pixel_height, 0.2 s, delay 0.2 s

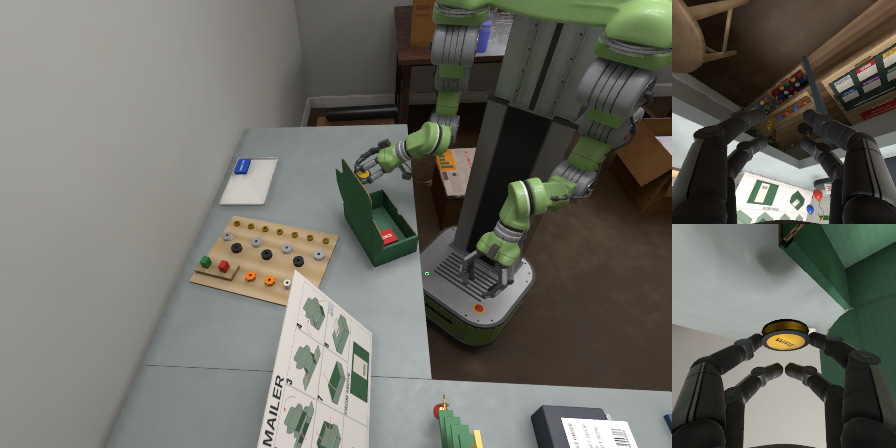R 20 714 891, -76 57 31, -37 0 -93, 48, tips 18 -29 147, 18 34 146, -18 8 141, -18 -9 141. L 300 810 515, -30 91 -28, 68 0 -73, 40, tips 19 28 146, 18 -28 146, -18 -28 147, -18 28 147. Base. Camera 852, -6 73 68, 100 8 0

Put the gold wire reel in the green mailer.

R368192124499451482485t500516496i500476494m500500500r500500500 L478284042500500500501t500500500i500499500m500500500r500500500 B500500500
